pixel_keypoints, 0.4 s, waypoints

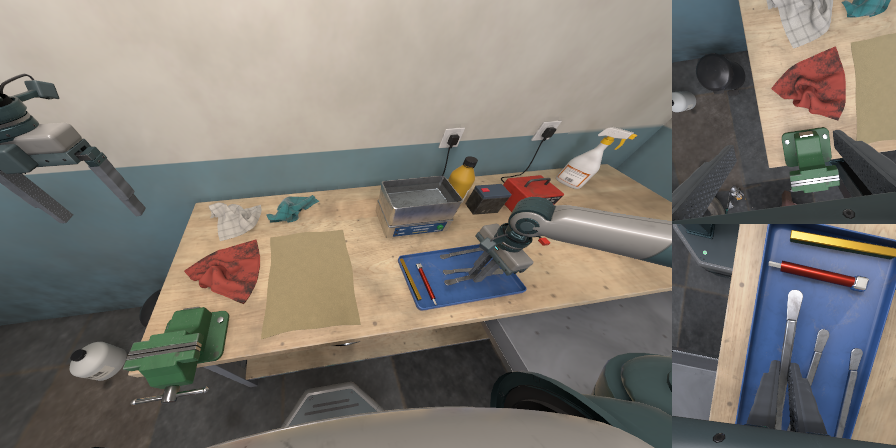R 429 157 685, 0 67 75, -21 -73 65, 12. L -474 -25 450, 0 67 74, 99 -11 9, 128. Base. Head -8 48. Camera 1580, 0 -67 -75

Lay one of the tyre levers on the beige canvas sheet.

R595523535585562536582554524 L207401501304475500225486501 B500500500
